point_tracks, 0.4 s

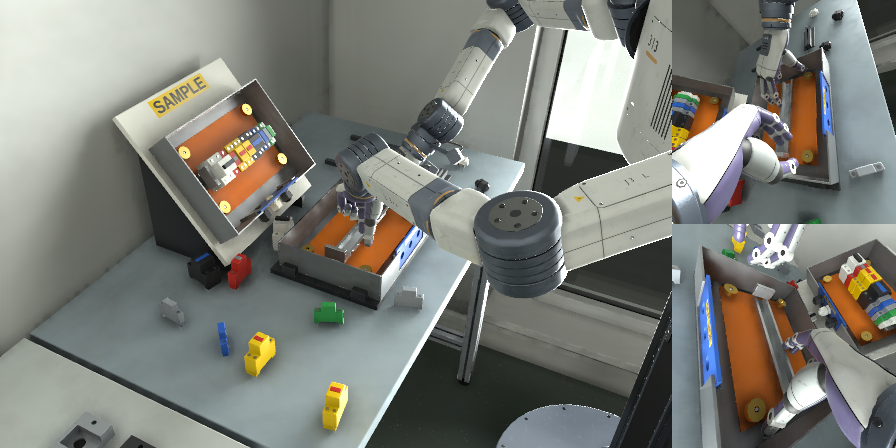R 97 -26 1379, -12 83 55, -92 12 -38, 96, tips 9 -21 119, 23 101 125, 6 101 125, -10 40 66, -21 39 59. L 57 16 1194, 0 85 53, 1 53 -85, 26, tips 16 -26 124, 24 -68 125, 6 -68 125, -10 -40 66, -21 -39 59. Base. Camera 837, 0 -81 -59
0: (390.7, 160.2, 1.314)
1: (405.2, 207.5, 1.401)
2: (356.1, 213.5, 1.357)
3: (0.009, -0.021, 0.119)
4: (0.023, 0.101, 0.125)
5: (0.006, 0.101, 0.125)
6: (-0.010, 0.040, 0.066)
7: (-0.021, 0.039, 0.059)
10: (368.6, 172.9, 1.130)
11: (367.2, 238.5, 1.174)
12: (365.9, 224.9, 1.213)
13: (0.016, -0.026, 0.124)
14: (0.024, -0.068, 0.125)
15: (0.006, -0.068, 0.125)
16: (-0.010, -0.040, 0.066)
17: (-0.021, -0.039, 0.059)
base: (0.000, 0.000, 0.000)

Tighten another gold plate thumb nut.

0: (390.9, 156.8, 1.298)
1: (403.1, 201.3, 1.386)
2: (370.8, 212.6, 1.350)
3: (0.015, 0.003, 0.125)
4: (0.023, 0.079, 0.125)
5: (0.006, 0.080, 0.125)
10: (368.1, 173.3, 1.130)
11: (366.8, 238.9, 1.174)
12: (365.5, 225.3, 1.213)
13: (0.015, -0.026, 0.124)
14: (0.025, -0.067, 0.125)
17: (-0.022, -0.039, 0.058)
base: (0.000, 0.000, 0.001)
